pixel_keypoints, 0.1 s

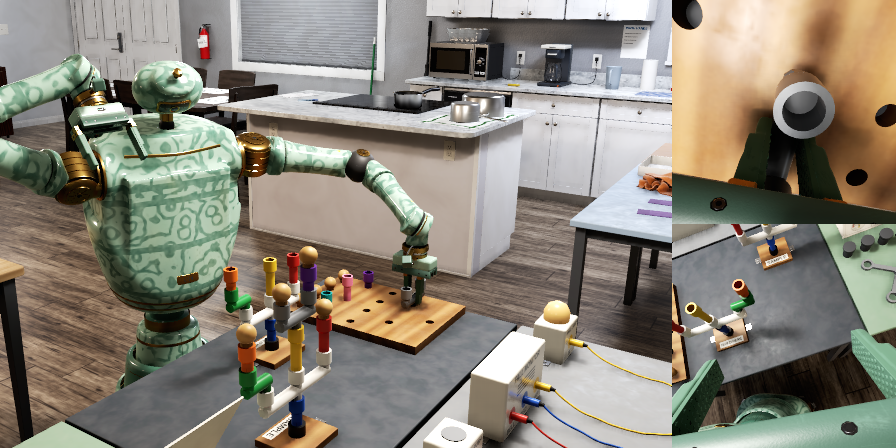R -462 -140 1525, 47 87 -15, -65 23 -73, 110. L 207 198 1927, -1 95 30, -83 -17 52, 22. Base. Camera 781, 1 -95 -30

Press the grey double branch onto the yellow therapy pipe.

R260329500 L577538498573600495579602501 B500500500
